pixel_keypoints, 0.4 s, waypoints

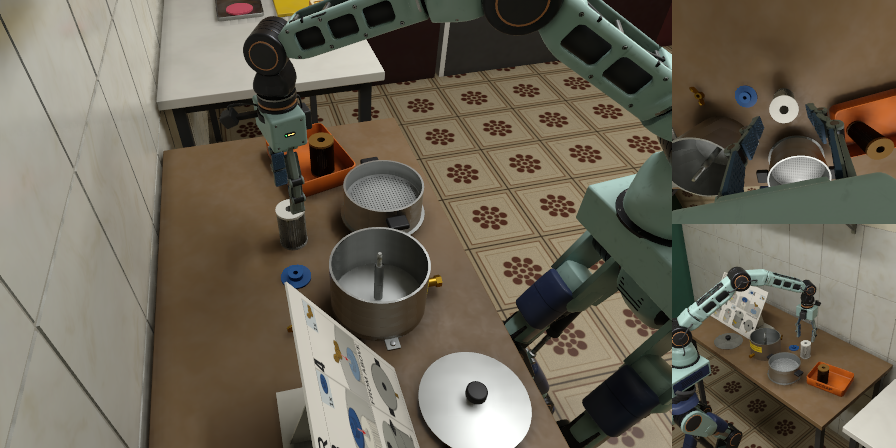R -88 -64 966, 3 72 70, -41 -63 66, 76. Camera 761, -3 -72 -70

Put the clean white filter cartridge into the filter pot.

R446402539
